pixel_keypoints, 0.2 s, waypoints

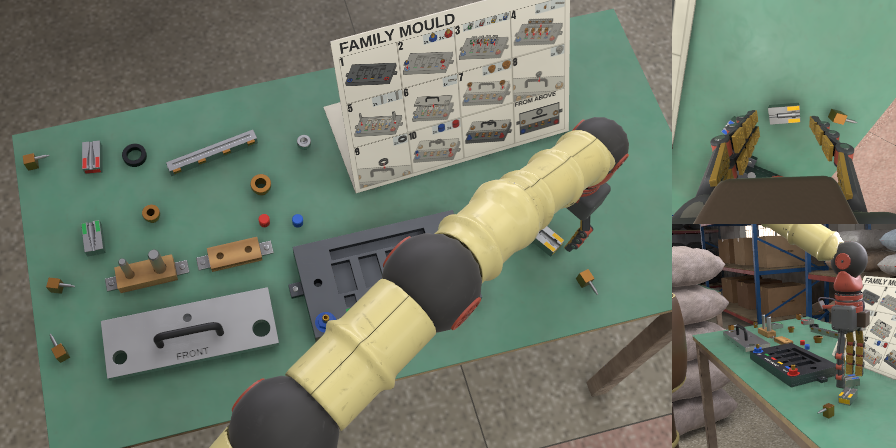R 367 2 1493, -1 40 92, 69 66 -28, 78. Base. Camera 1433, 1 -41 -91

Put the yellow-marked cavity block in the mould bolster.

R729462512690479511734534511 B500500500
